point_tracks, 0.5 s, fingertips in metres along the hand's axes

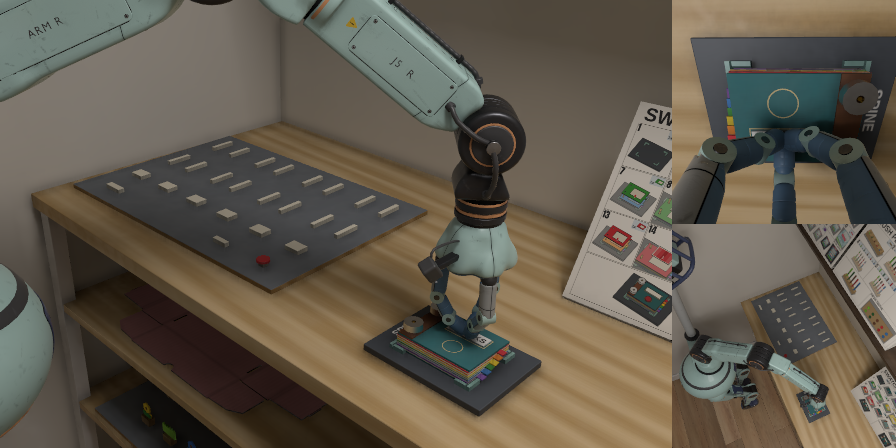R 165 127 943, -1 90 44, -26 -42 87, 0, tips 0 -7 145, 6 4 145, -6 4 145. Base. Camera 580, 2 -90 -44
0: (476.3, 239.1, 0.891)
1: (470.7, 329.2, 0.934)
2: (464.1, 320.6, 0.952)
3 thumb: (0.000, -0.007, 0.145)
4 index: (0.006, 0.004, 0.145)
5 middle: (-0.006, 0.004, 0.145)
base: (0.000, 0.000, 0.000)

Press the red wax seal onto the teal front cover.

0: (449.6, 210.7, 0.904)
1: (451.0, 306.9, 0.935)
2: (433.4, 287.0, 0.978)
3 thumb: (0.000, -0.023, 0.146)
4 index: (0.020, 0.011, 0.146)
5 middle: (-0.020, 0.011, 0.146)
